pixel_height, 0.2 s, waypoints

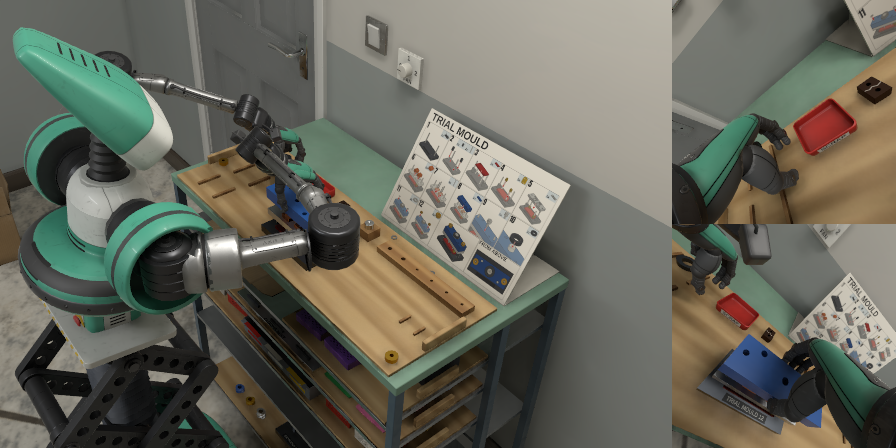R -88 989 1378, 5 100 -4, 78 -1 62, 52, tips 16 13 124, 21 80 125, 4 80 125, -13 80 122, -27 75 109. L -125 1053 1625, 0 100 0, -80 0 -60, 38, tips 15 -20 125, 24 -73 125, 6 -73 125, -10 -40 66, -22 -39 59. Base. Camera 1121, 0 61 79, 100 0 0

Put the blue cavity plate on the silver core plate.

R296200132500500500485t502533492i499482497m500491498r499495499l500500500 L287166068500500500499t500500500i500500499m499500500r500500500l500500499 B500500500
